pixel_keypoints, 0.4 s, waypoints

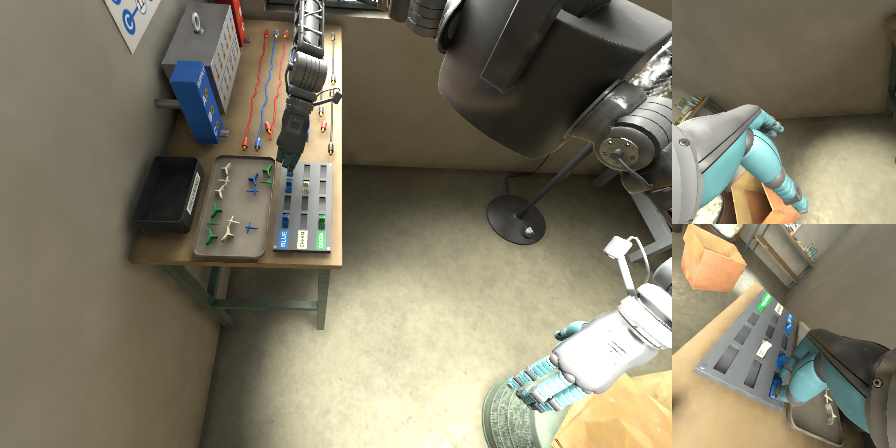R -115 -157 845, -26 48 84, -15 84 -53, 5, tips 15 32 124, 15 62 126, 7 43 74, -10 40 66. L 311 207 493, -5 50 87, 78 -52 35, 96, tips 15 12 123, 21 -106 124, 4 -106 125, -13 -107 122. Camera 700, 5 -50 -87

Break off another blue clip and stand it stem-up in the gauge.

R463362508456408504455415509t500500500i501500500m500500499r500501500 L762681500723664501680740500
